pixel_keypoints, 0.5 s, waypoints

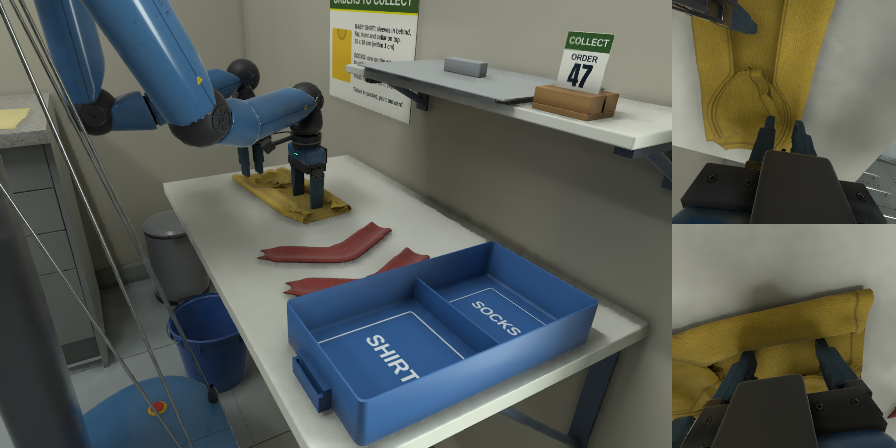R -68 -64 1093, -1 90 44, 51 38 -77, 80. L -207 -136 1154, 1 89 46, -81 27 -51, 25. Base. Camera 1257, 1 -90 -44

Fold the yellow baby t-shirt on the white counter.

R470386501461449501481471501 L412337496406412492425406498 B500500500
